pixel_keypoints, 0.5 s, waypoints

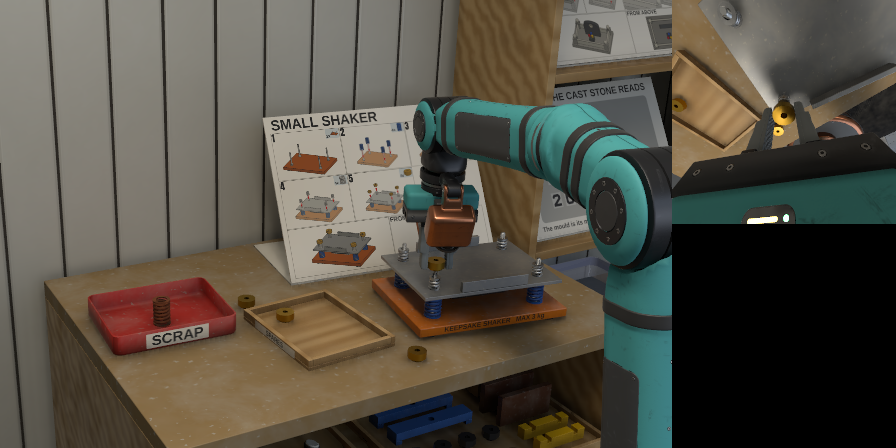R 159 58 1640, -3 93 36, 100 0 9, 29. Camera 762, 3 -93 -36

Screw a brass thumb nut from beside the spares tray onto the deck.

R603457502591563503604563502
